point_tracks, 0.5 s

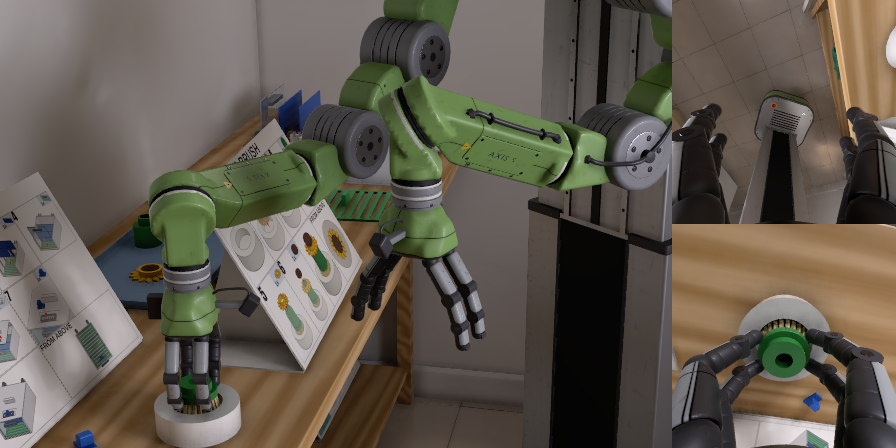R -183 216 1466, 3 94 34, -6 34 -94, 44, tips 19 -30 146, 18 30 146, -18 30 146, -18 -30 146. L 98 115 1354, 3 94 34, -81 -18 56, 126, tips 18 74 147, 18 -74 147, -18 -74 147, -18 74 147. Base. Camera 757, -3 -94 -34
0: (188.4, 304.3, 1.424)
1: (199.1, 376.5, 1.496)
2: (190.5, 400.2, 1.436)
3: (0.019, -0.030, 0.146)
4: (0.018, 0.030, 0.146)
5: (-0.018, 0.030, 0.146)
6: (-0.018, -0.030, 0.146)
10: (415.5, 225.3, 1.312)
11: (366.0, 304.9, 1.395)
12: (468.5, 332.8, 1.313)
13: (0.018, 0.074, 0.147)
14: (0.018, -0.074, 0.147)
15: (-0.018, -0.074, 0.147)
16: (-0.018, 0.074, 0.147)
base: (0.000, 0.000, 0.000)

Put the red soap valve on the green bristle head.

0: (187.9, 299.2, 1.422)
1: (199.4, 370.1, 1.498)
2: (189.5, 397.1, 1.429)
3: (0.019, -0.035, 0.146)
4: (0.018, 0.034, 0.146)
5: (-0.018, 0.035, 0.146)
6: (-0.018, -0.035, 0.146)
10: (415.4, 225.2, 1.312)
11: (366.0, 304.9, 1.395)
12: (468.5, 332.7, 1.313)
